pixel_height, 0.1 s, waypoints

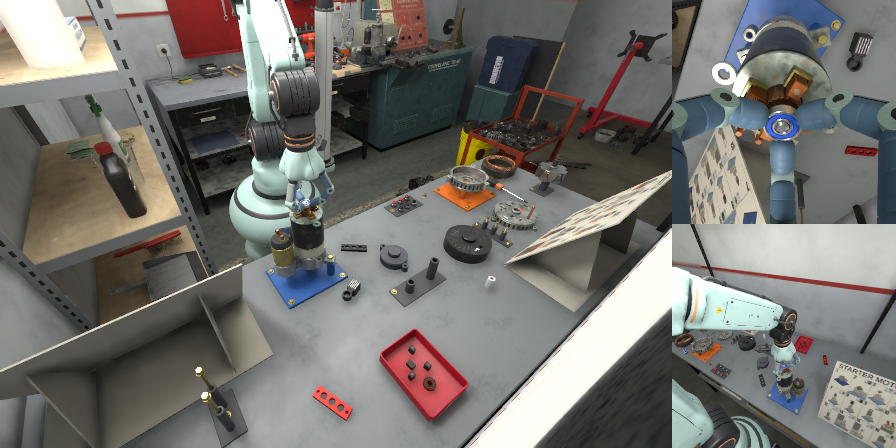R -75 417 560, 0 100 0, 57 0 -82, 21, tips 0 -20 132, 16 9 132, -15 8 132. Base. Camera 658, -1 65 76, 100 1 0

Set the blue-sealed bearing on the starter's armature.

R305205240500500500486t500503498i495496497m504499497
